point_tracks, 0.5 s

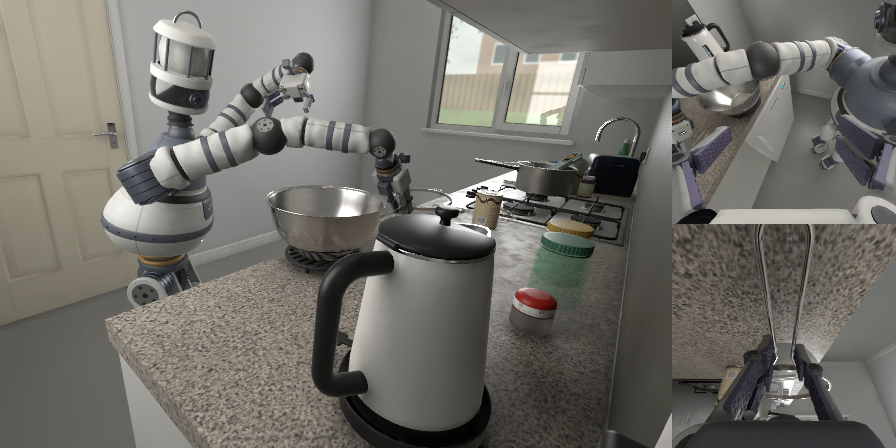R 184 -42 971, 33 65 69, -75 -25 61, 25. L -150 -330 1016, -20 85 -49, -95 -3 33, 120. Camera 1246, 5 -94 -32
0: (390.7, 176.9, 0.889)
1: (407.2, 210.1, 0.958)
2: (393.4, 206.5, 0.985)
10: (294.4, 84.9, 1.075)
11: (263.3, 113.1, 1.039)
12: (305.8, 109.5, 0.994)

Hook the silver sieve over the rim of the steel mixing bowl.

0: (392.4, 155.4, 0.870)
1: (405.3, 189.8, 0.946)
2: (398.9, 188.4, 0.958)
10: (294.3, 84.8, 1.075)
11: (263.2, 113.0, 1.039)
12: (305.7, 109.4, 0.994)
